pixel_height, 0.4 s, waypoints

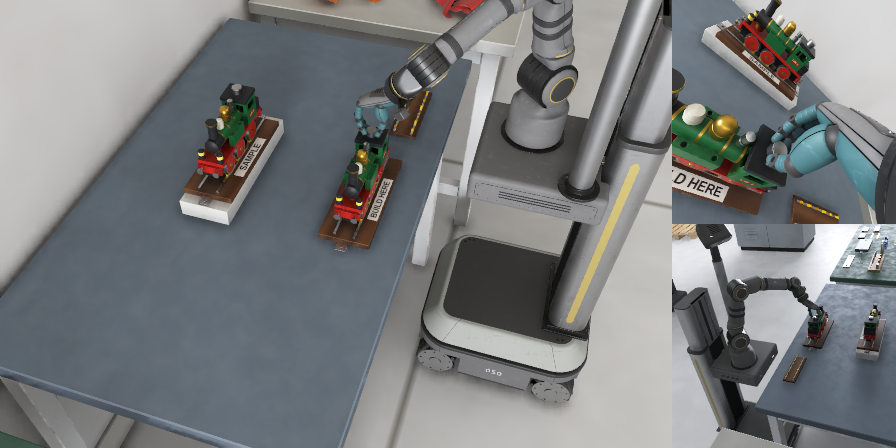R 64 910 1097, 0 100 0, -85 0 53, 14, tips 12 25 104, 20 50 105, 5 53 105. Base. Camera 1061, -1 74 68, 100 1 0

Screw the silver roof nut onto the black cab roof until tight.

R370129152500465500507t497496499i500504500m501504500 B500500500
